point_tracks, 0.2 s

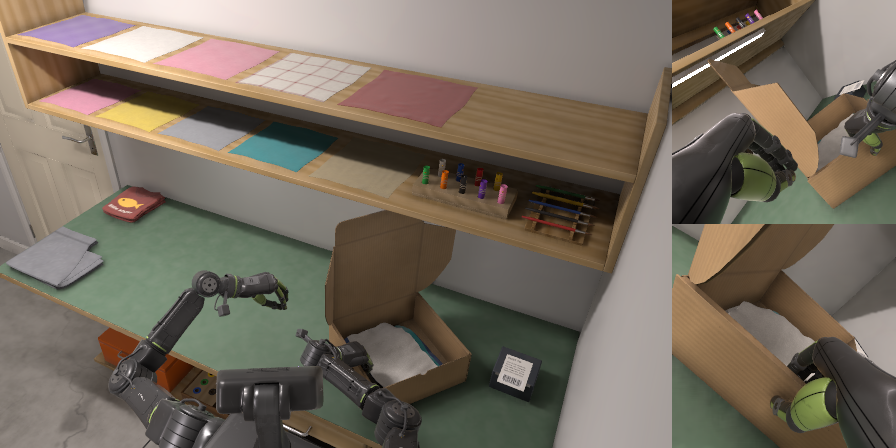R 52 414 1653, 16 70 69, 78 -52 34, 7, tips 16 38 123, 19 61 125, 4 59 124, -12 57 121, -27 66 109. L -152 226 1585, 49 62 61, -82 56 8, 0, tips 14 -42 124, 22 -51 125, 4 -52 125, -13 -51 122, -28 -53 110. Base. Camera 1384, 0 -82 -58
0: (346.8, 343.2, 1.570)
1: (349.4, 369.2, 1.648)
2: (356.6, 363.6, 1.657)
3: (0.016, 0.038, 0.123)
4: (0.019, 0.061, 0.125)
5: (0.004, 0.059, 0.124)
6: (-0.012, 0.057, 0.121)
7: (-0.027, 0.066, 0.109)
10: (255.5, 280.2, 1.511)
11: (277.3, 306.5, 1.585)
12: (283.2, 302.5, 1.584)
13: (0.014, -0.042, 0.124)
14: (0.022, -0.051, 0.125)
15: (0.004, -0.052, 0.125)
16: (-0.013, -0.051, 0.122)
17: (-0.028, -0.053, 0.110)
base: (0.000, 0.000, 0.000)

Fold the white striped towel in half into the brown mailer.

0: (346.9, 343.6, 1.571)
1: (349.5, 369.6, 1.649)
2: (356.7, 364.0, 1.658)
3: (0.015, 0.037, 0.123)
4: (0.019, 0.062, 0.124)
5: (0.004, 0.061, 0.124)
6: (-0.013, 0.059, 0.121)
7: (-0.027, 0.064, 0.109)
10: (255.5, 280.2, 1.512)
11: (277.4, 306.5, 1.586)
12: (283.2, 302.5, 1.584)
13: (0.015, -0.046, 0.123)
14: (0.021, -0.049, 0.124)
15: (0.004, -0.051, 0.125)
16: (-0.013, -0.052, 0.122)
17: (-0.028, -0.054, 0.110)
